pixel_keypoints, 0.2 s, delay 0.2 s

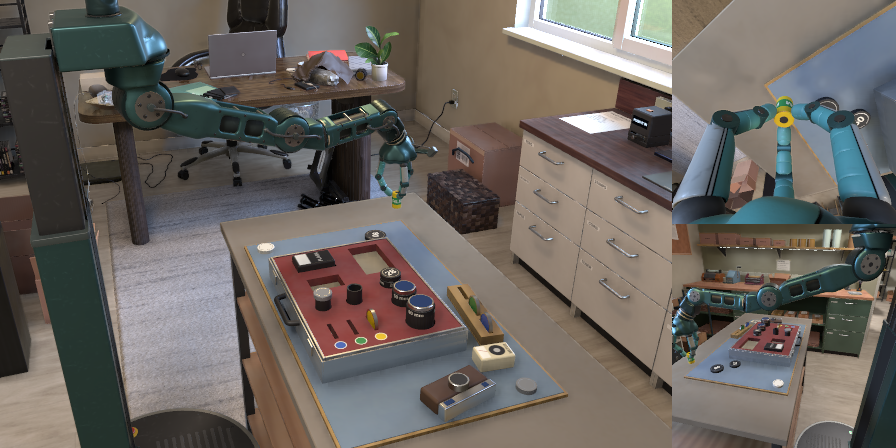R 166 -89 1882, 2 89 45, -68 34 -65, 22, tips 0 -19 153, 17 10 152, -17 10 152. Base. Camera 885, -1 -89 -45

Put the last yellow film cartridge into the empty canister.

R560375494562435492557439497t500503499i497498499m504497498 B500500500
